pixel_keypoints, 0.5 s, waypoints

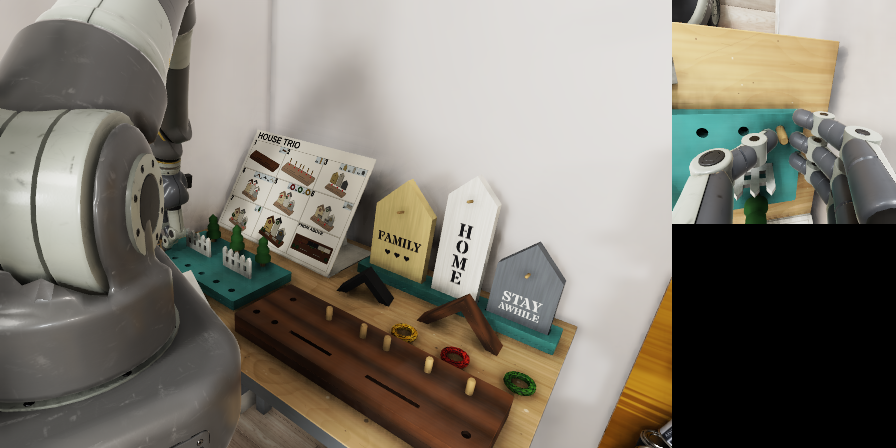R -408 31 987, -23 85 47, -76 -46 46, 13, tips 0 -20 176, 30 19 178, 0 17 178, -30 18 178. Base. Camera 492, 8 -92 -38

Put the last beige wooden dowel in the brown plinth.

R329453501330524502324516499t500501499i500492500m500497500r500491500 B500500500
